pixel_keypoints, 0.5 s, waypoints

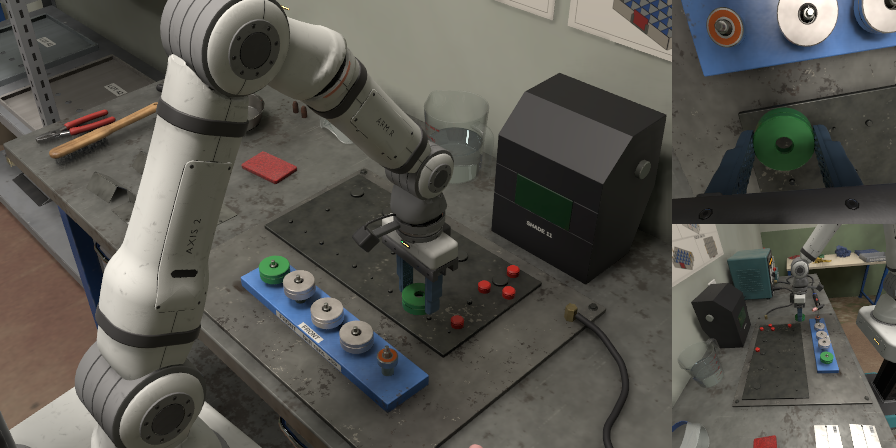R 121 102 1207, 6 79 61, -58 -47 66, 48. Base. Camera 1823, -5 -79 -61

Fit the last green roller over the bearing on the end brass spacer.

R550559436565674443538644436 B500500500
